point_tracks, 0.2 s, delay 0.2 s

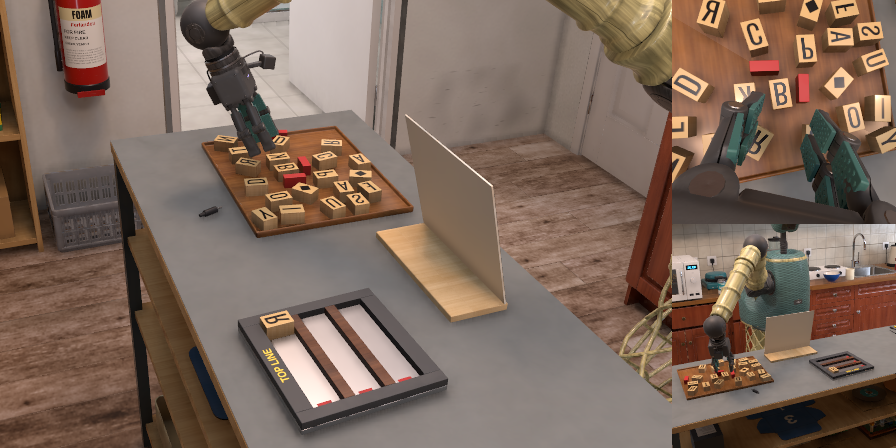R -139 -161 1571, 38 81 45, -4 50 -87, 52. Base. Camera 752, 4 -86 -51
0: (232.2, 79.7, 1.517)
1: (262.5, 128.9, 1.602)
2: (258.2, 144.5, 1.540)
base: (0.000, 0.000, 0.000)

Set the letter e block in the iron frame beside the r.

0: (228.9, 65.6, 1.604)
1: (253.2, 110.3, 1.699)
2: (257.9, 124.6, 1.639)
